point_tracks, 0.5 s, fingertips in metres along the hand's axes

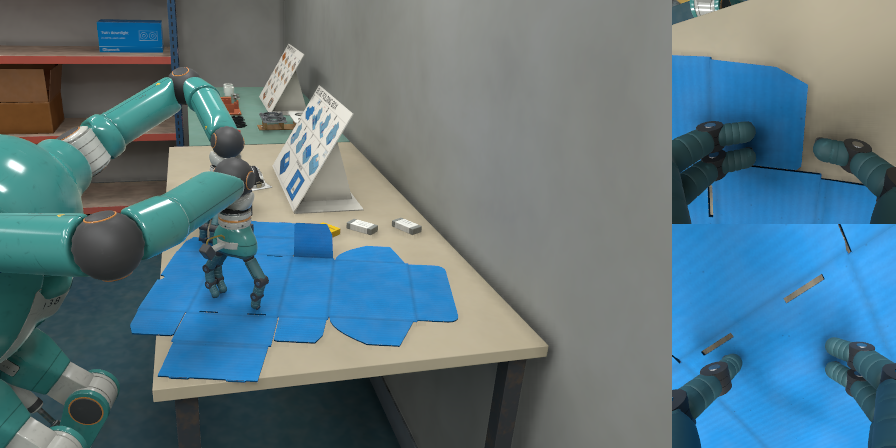R -189 135 1166, -4 92 38, -85 -23 47, 72, tips 0 -45 145, 12 43 146, -12 44 146. L -291 38 1432, -20 94 26, 3 -26 96, 44, tips 0 31 130, 12 -30 131, -12 -30 131. Base. Camera 591, 3 -92 -38
0: (234.3, 236.1, 1.120)
1: (254.8, 300.6, 1.144)
2: (217.3, 286.9, 1.187)
3 thumb: (0.000, -0.045, 0.145)
4 index: (0.012, 0.043, 0.146)
5 middle: (-0.012, 0.044, 0.146)
10: (218.7, 190.1, 1.401)
11: (213.9, 235.2, 1.463)
12: (207.7, 243.1, 1.402)
13 thumb: (0.000, 0.031, 0.130)
14 index: (0.012, -0.030, 0.131)
15 middle: (-0.012, -0.030, 0.131)
base: (0.000, 0.000, 0.000)

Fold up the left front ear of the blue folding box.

0: (234.3, 242.7, 1.126)
1: (255.6, 307.3, 1.148)
2: (217.0, 293.4, 1.193)
4 index: (0.012, 0.040, 0.147)
5 middle: (-0.012, 0.053, 0.147)
10: (218.3, 192.9, 1.388)
11: (213.3, 238.4, 1.450)
12: (207.1, 246.3, 1.389)
13 thumb: (0.000, 0.030, 0.129)
